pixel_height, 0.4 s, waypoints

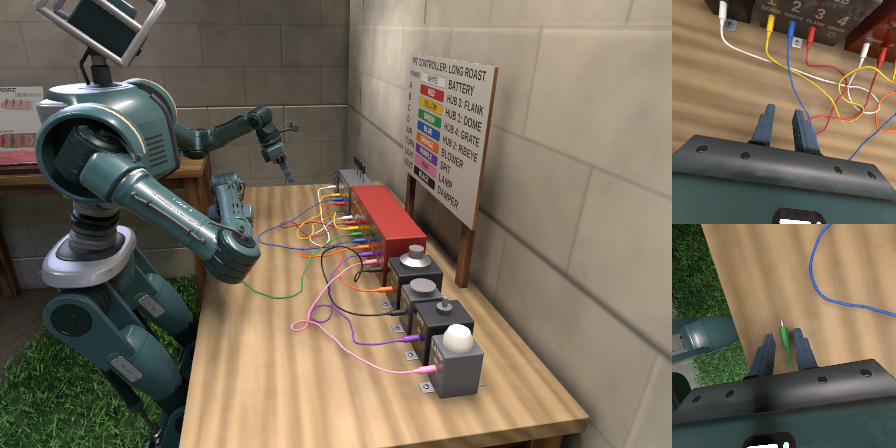R -270 548 1133, -3 91 41, 100 0 8, 26. L -144 448 1406, 41 91 6, 17 -1 -99, 26. Base. Camera 579, 0 40 92, 100 -1 0

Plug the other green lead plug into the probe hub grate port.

R235246015501499501500 L289176131501498500500
